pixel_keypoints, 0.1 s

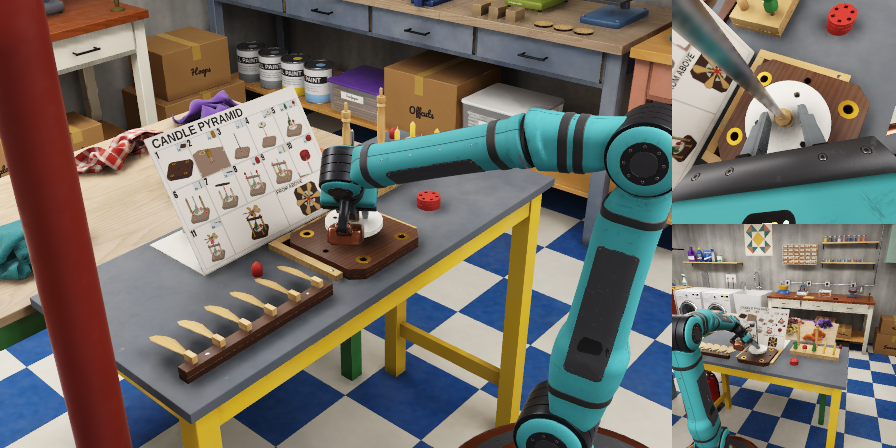R 38 -25 1744, 11 33 94, 99 5 -14, 38. Base. Camera 904, -3 -88 -48

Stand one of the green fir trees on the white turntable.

R509439484502471485529473485 B500500500
